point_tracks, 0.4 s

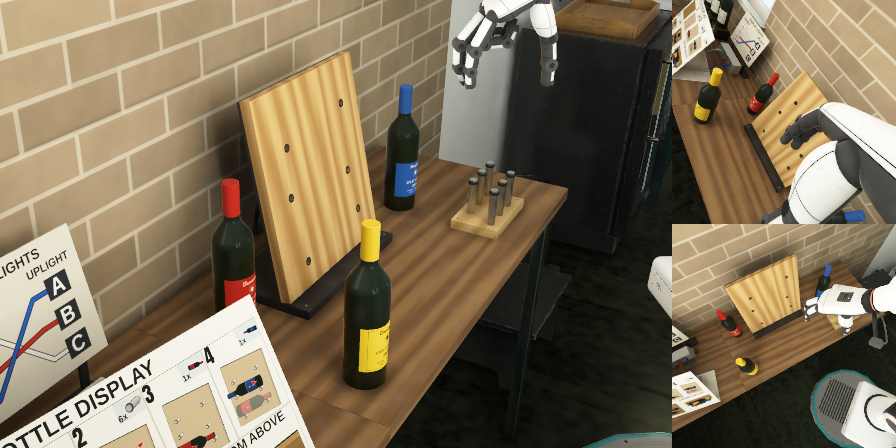R 302 -260 1479, -2 88 47, -100 2 -8, 121, tips 22 -6 177, 34 134 178, 9 139 178, -14 57 94, -30 55 85. Base. Camera 897, 2 -88 -47
0: (514.4, 6.8, 1.423)
1: (545.4, 75.0, 1.485)
2: (466.8, 75.3, 1.474)
3: (0.022, -0.006, 0.177)
4: (0.034, 0.134, 0.178)
5: (0.009, 0.139, 0.178)
6: (-0.014, 0.057, 0.094)
7: (-0.030, 0.055, 0.085)
base: (0.000, 0.000, 0.000)

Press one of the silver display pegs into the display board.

0: (513.5, 26.1, 1.485)
1: (533.1, 91.7, 1.544)
2: (476.1, 90.4, 1.538)
3: (0.022, 0.014, 0.176)
4: (0.034, 0.116, 0.178)
5: (0.009, 0.120, 0.178)
7: (-0.030, 0.055, 0.084)
